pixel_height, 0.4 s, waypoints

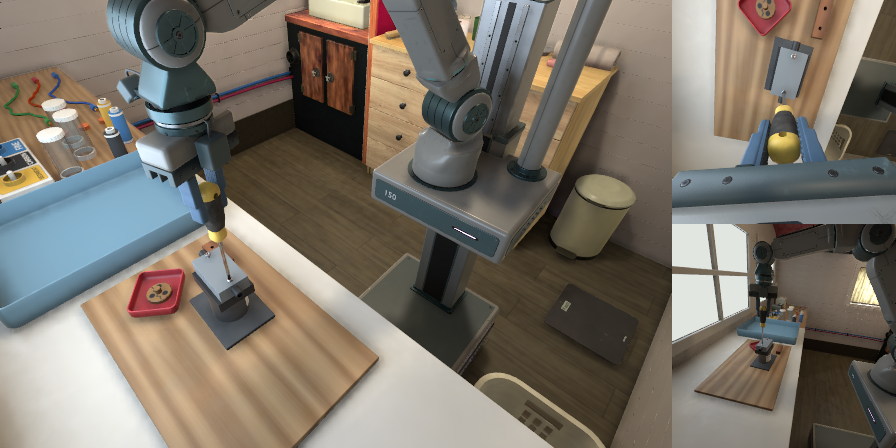R -174 326 397, 0 100 0, 46 1 89, 29. Camera 616, 0 67 74, 100 0 0

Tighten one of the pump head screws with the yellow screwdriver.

R208207287500602500491
